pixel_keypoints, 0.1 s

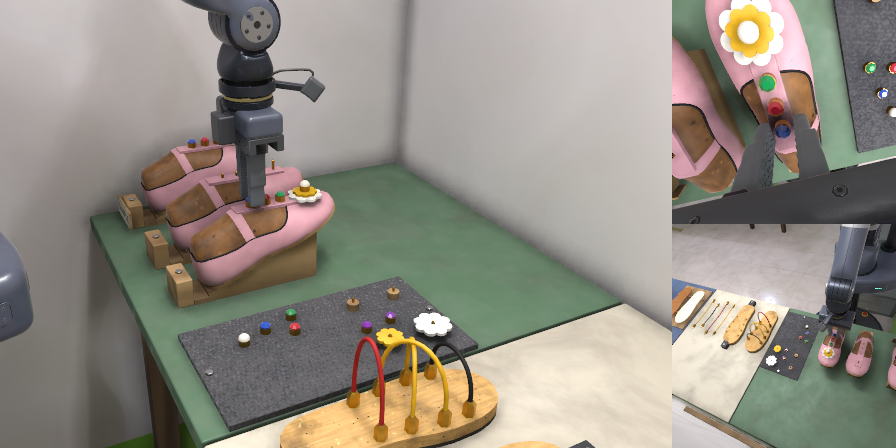R -111 -42 922, -1 90 44, 48 39 -78, 20. Camera 508, 2 -90 -44

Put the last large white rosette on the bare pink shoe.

R424304482421431483433447482
